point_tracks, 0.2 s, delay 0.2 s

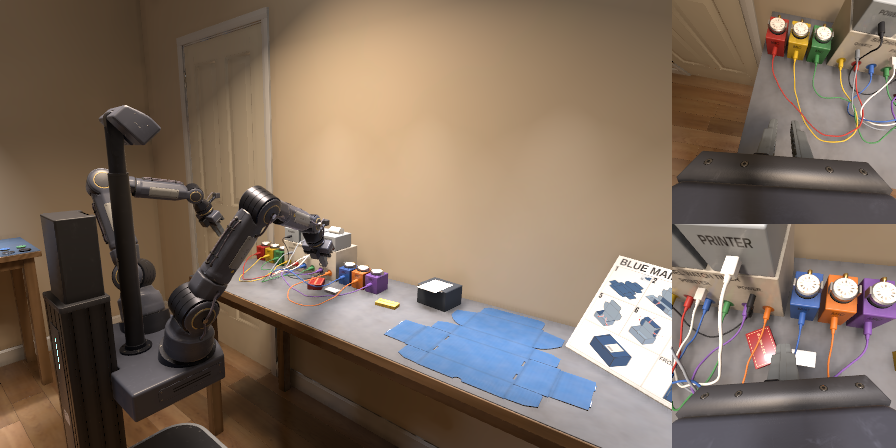R -45 154 1493, 23 70 68, 90 11 -41, 0. L -500 42 1651, 31 73 60, 82 11 -56, 19. Base. Camera 560, 1 -98 -20
0: (315.5, 241.9, 1.412)
1: (321.4, 261.7, 1.497)
2: (325.9, 262.5, 1.489)
10: (205.9, 211.9, 1.578)
11: (223.0, 233.1, 1.640)
12: (217.2, 232.1, 1.661)
base: (0.000, 0.000, 0.000)

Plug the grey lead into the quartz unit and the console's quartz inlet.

0: (314.4, 250.4, 1.426)
1: (320.3, 269.9, 1.511)
2: (324.8, 270.6, 1.502)
10: (198.2, 206.1, 1.605)
11: (213.3, 228.7, 1.663)
12: (207.4, 227.7, 1.683)
